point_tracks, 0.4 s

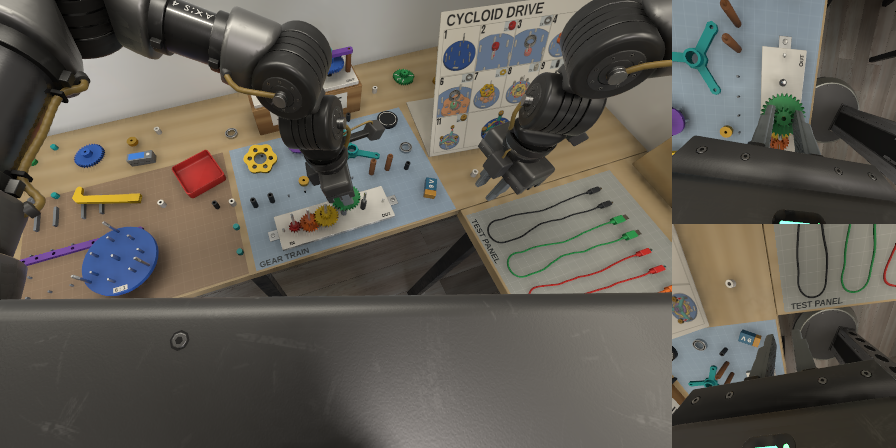R 296 -71 590, 0 42 91, 41 83 -38, 24. L 20 -63 605, 25 37 90, 17 89 -41, 26. Base. Camera 626, 0 -42 -91
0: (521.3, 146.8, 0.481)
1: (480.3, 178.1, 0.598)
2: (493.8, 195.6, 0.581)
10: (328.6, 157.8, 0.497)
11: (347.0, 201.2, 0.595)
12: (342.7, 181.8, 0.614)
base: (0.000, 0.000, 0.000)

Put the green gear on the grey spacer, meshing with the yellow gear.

10: (327.7, 160.7, 0.504)
11: (344.8, 197.6, 0.607)
12: (343.0, 189.1, 0.615)
